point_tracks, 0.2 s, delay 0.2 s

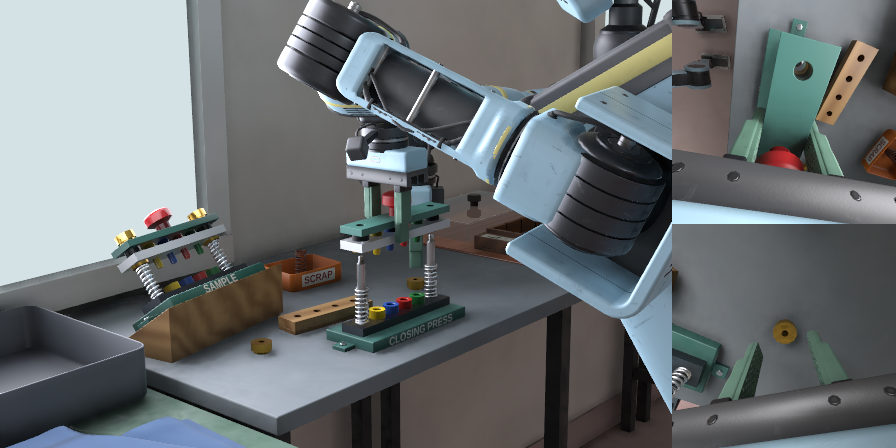R 130 52 1775, 2 98 22, 5 -22 97, 50. L 74 10 1548, 4 97 23, -73 -13 67, 40. Base. Camera 518, -2 -97 -23
0: (414.8, 182.3, 1.749)
1: (415.3, 260.4, 1.741)
2: (414.4, 249.8, 1.809)
10: (385.1, 146.2, 1.520)
11: (371.3, 227.1, 1.568)
12: (403.6, 232.9, 1.528)
base: (0.000, 0.000, 0.000)

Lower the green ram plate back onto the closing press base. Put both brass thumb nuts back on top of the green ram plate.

0: (414.9, 182.1, 1.749)
1: (415.4, 260.3, 1.741)
2: (414.5, 249.7, 1.809)
10: (385.7, 160.6, 1.524)
11: (374.8, 241.3, 1.569)
12: (401.6, 246.4, 1.536)
